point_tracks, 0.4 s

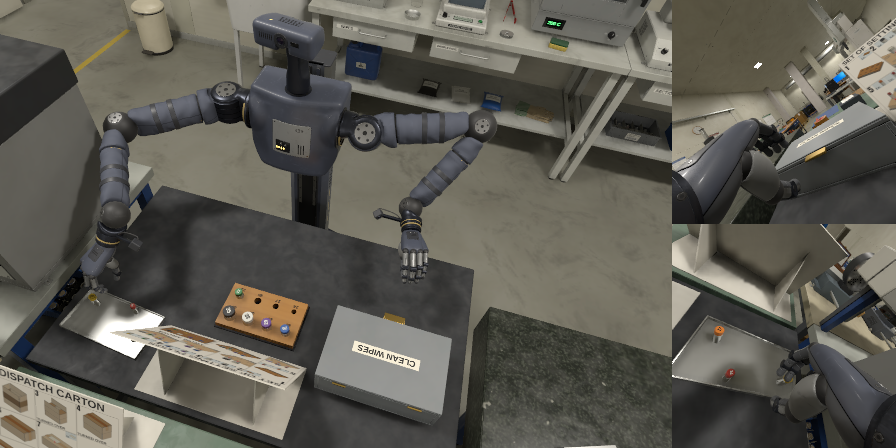R -651 168 1238, -6 63 77, -61 59 -53, 29, tips 15 25 125, 24 69 125, 6 69 125, -10 40 66, -21 39 59. L 199 152 1248, -9 99 8, 0 -8 100, 50, tips 15 -15 124, 21 -79 126, 4 -79 125, -12 -80 122, -27 -82 110. Base. Camera 2005, 6 -63 -77
0: (92.7, 257.7, 1.146)
1: (115.8, 275.8, 1.251)
2: (100.6, 287.1, 1.226)
3: (0.015, 0.025, 0.125)
4: (0.024, 0.069, 0.125)
5: (0.006, 0.069, 0.125)
6: (-0.010, 0.040, 0.066)
7: (-0.021, 0.039, 0.059)
10: (408.1, 234.3, 1.238)
11: (402.0, 273.1, 1.282)
12: (405.9, 278.0, 1.213)
13: (0.015, -0.015, 0.124)
14: (0.021, -0.079, 0.126)
15: (0.004, -0.079, 0.125)
16: (-0.012, -0.080, 0.122)
17: (-0.027, -0.082, 0.110)
base: (0.000, 0.000, 0.000)

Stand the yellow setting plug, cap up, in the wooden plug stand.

0: (71.9, 261.1, 1.143)
1: (97.0, 279.0, 1.249)
2: (81.2, 290.4, 1.223)
4: (0.024, 0.069, 0.126)
5: (0.006, 0.069, 0.126)
7: (-0.021, 0.039, 0.060)
10: (408.2, 234.4, 1.238)
11: (402.0, 273.2, 1.282)
12: (406.0, 278.0, 1.213)
